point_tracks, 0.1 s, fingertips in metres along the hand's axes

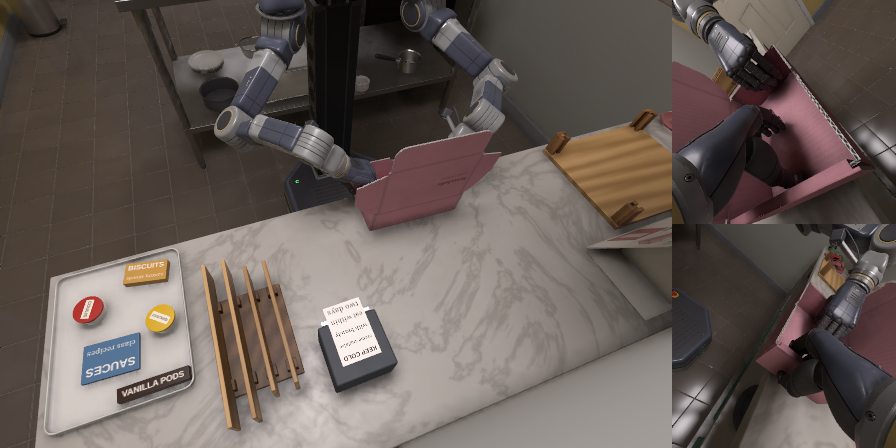R 51 -87 921, -2 55 83, 93 -29 21, 4, tips 14 42 122, 21 61 124, 4 61 124, -12 61 121, -27 62 109. L 222 -83 939, 1 67 74, 95 -23 19, 75, tips 13 -1 124, 19 -90 125, 4 -91 125, -13 -92 122, -28 -93 108. Base. Camera 1567, 3 -55 -83
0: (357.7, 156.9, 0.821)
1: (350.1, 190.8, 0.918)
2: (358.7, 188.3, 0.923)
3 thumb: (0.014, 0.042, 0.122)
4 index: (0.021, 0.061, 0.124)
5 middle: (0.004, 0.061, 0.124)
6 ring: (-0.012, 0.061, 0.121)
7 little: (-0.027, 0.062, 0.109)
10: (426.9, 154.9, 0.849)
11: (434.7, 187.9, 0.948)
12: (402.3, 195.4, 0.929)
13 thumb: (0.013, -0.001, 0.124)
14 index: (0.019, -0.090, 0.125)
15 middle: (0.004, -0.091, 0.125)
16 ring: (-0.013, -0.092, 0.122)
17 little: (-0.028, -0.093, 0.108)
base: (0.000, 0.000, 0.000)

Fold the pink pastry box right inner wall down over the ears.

0: (358.4, 156.9, 0.820)
1: (351.7, 190.5, 0.918)
2: (358.8, 188.4, 0.922)
3 thumb: (0.018, 0.065, 0.111)
4 index: (0.021, 0.048, 0.119)
5 middle: (0.004, 0.056, 0.122)
6 ring: (-0.012, 0.057, 0.120)
7 little: (-0.028, 0.062, 0.109)
10: (425.8, 160.2, 0.863)
11: (433.8, 191.7, 0.961)
12: (402.3, 199.4, 0.944)
13 thumb: (0.015, -0.003, 0.125)
14 index: (0.021, -0.091, 0.126)
15 middle: (0.004, -0.090, 0.125)
16 ring: (-0.013, -0.092, 0.121)
17 little: (-0.028, -0.093, 0.107)
